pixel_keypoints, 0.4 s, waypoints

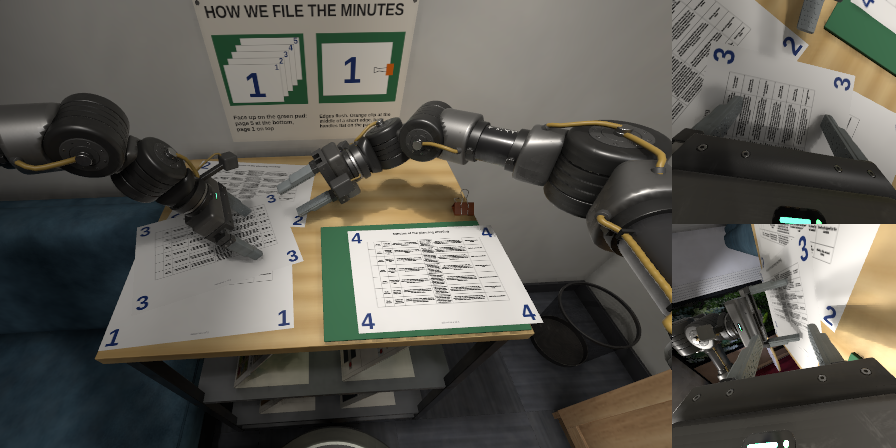R -81 -48 575, -87 49 11, 39 52 76, 64. L -173 14 594, 47 44 76, 36 69 -62, 110. Base. Head 2 48. Camera 467, 0 -67 -74

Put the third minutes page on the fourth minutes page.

R508431535445457536466492533 L365466506420550502407477508
